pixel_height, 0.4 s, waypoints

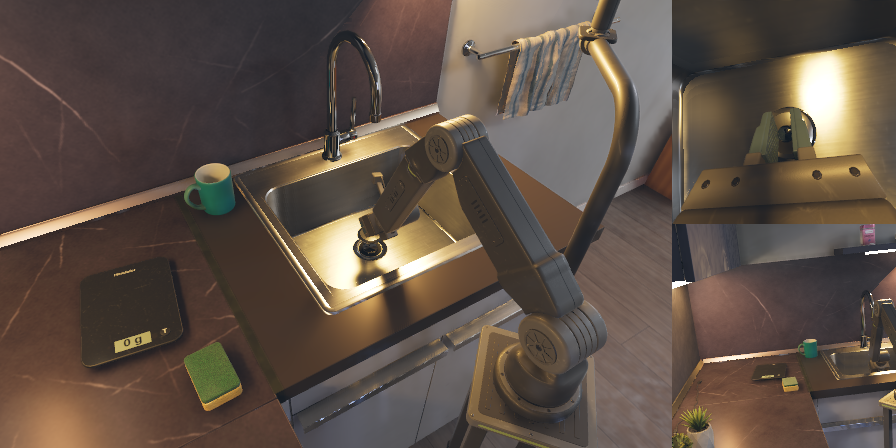R 87 821 907, -34 73 59, 86 0 51, 18. Camera 899, 0 67 74, 100 0 0

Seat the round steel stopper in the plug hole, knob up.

R369230057500500500482
